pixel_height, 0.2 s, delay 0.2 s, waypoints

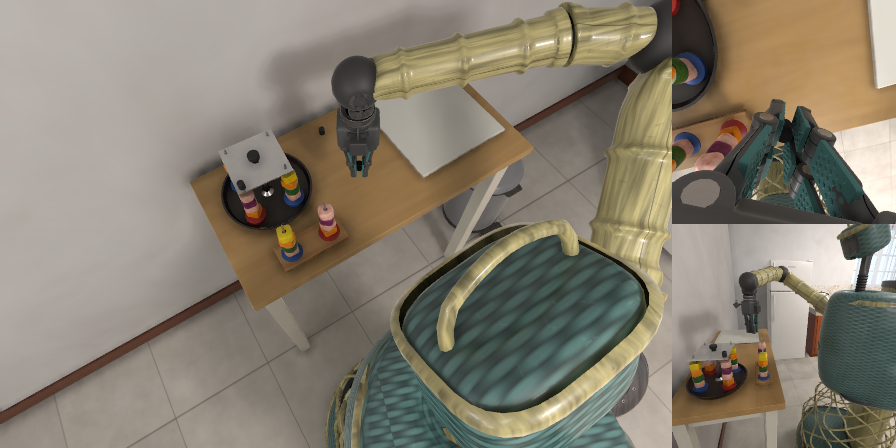R 8 747 513, 1 100 -1, 100 -1 -3, 11. Base. Camera 905, -5 90 44, 100 6 0

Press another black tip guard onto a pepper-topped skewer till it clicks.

R311150189501500500489 B500500500
